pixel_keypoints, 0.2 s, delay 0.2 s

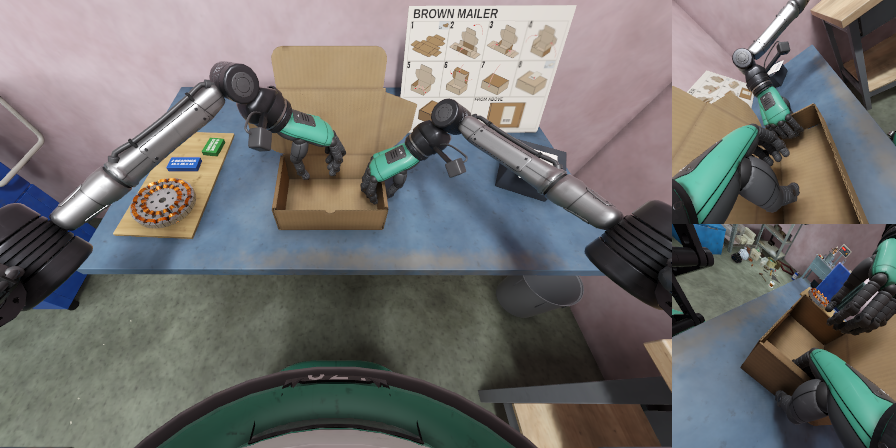R 108 -62 629, 0 56 83, -99 8 -5, 3, tips 16 43 121, 20 62 125, 4 61 124, -12 60 121, -27 58 109. L -35 -108 546, 2 54 84, -96 23 -12, 39, tips 15 -20 124, 21 -74 125, 4 -74 125, -13 -75 122, -27 -77 109. Base. Head 0 52. Camera 1335, 0 -55 -83

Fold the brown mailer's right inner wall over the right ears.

R553403501548460501541460502t503526486i500479491m501492496r500498499l500500500 L503368421495453433520424455t500500500i500500500m500500500r500500500l500500500 B500500500
